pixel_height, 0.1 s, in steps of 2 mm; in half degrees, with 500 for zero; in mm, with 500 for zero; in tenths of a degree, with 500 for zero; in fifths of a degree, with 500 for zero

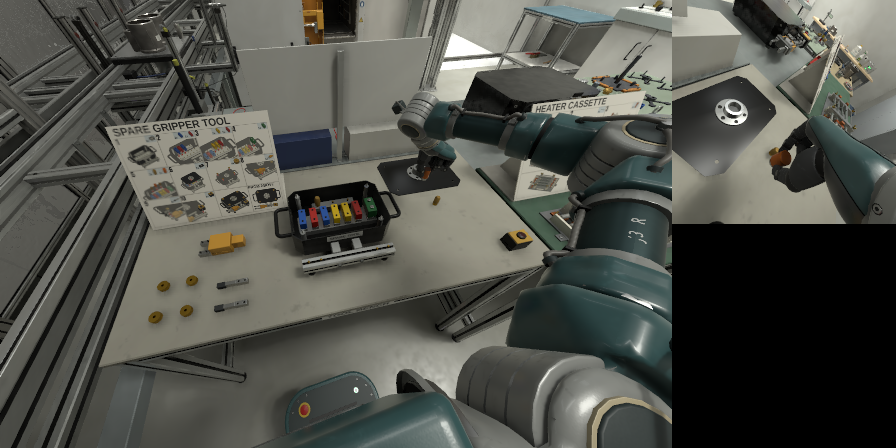R 269 435 533, 0 100 1, 92 0 38, 7, tips 15 31 124, 17 62 125, 6 45 63, -10 42 56, -22 41 51. Base. Head -17 52. Camera 1423, 0 79 61, 100 0 0

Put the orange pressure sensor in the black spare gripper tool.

R407172495500500500493t503519494i502484494m500501499r500501499l500500500 B500500500
